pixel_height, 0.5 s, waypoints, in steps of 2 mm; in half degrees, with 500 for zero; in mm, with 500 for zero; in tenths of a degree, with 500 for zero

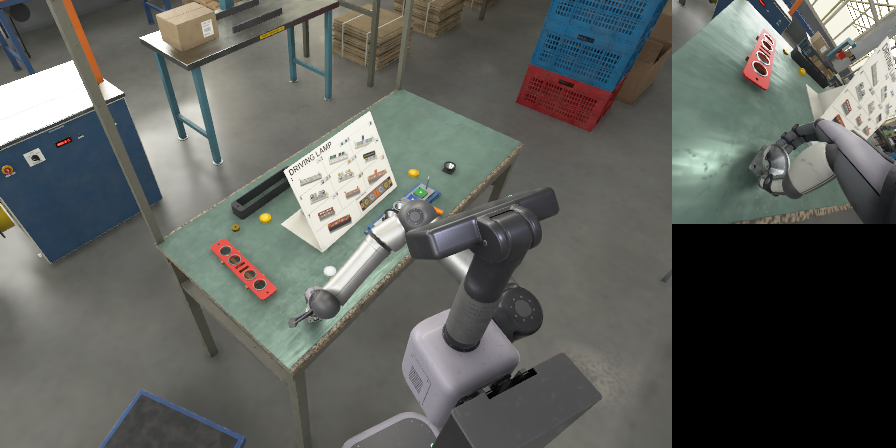R -51 1072 657, 0 100 0, -26 0 96, 38, tips 12 12 105, 20 63 105, 4 64 105, -8 35 48. Base. Camera 1915, 1 74 68, 100 -1 0

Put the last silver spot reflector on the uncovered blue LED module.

R317285468500498499486t502528493i498486497m500486496r500500500 B501500500
